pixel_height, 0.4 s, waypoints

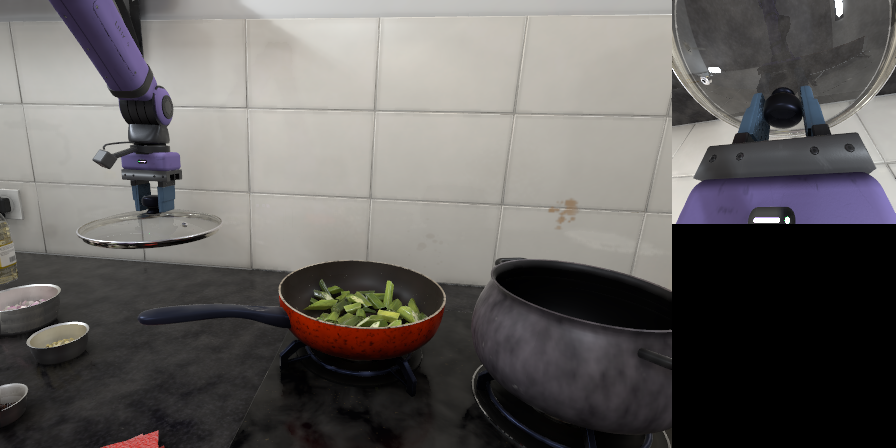R -360 143 727, 0 100 -1, -99 0 15, 39. Camera 339, 1 23 97, 100 -3 0

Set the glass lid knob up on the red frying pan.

R212196225500503499490
